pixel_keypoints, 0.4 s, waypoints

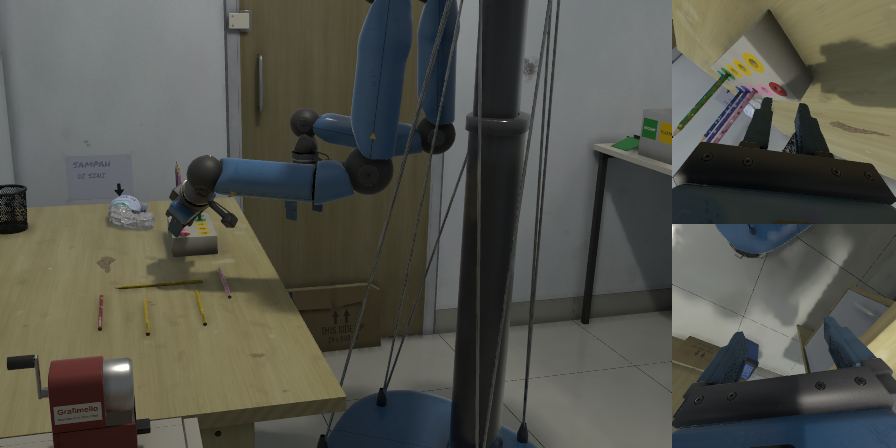R -79 -34 1996, -2 96 29, -60 22 -77, 94. L -341 1 1731, -38 44 81, -57 58 -58, 30. Base. Camera 576, 1 -96 -28

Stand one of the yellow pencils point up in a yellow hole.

R468410500 L325472469324548458333524463 B500500500
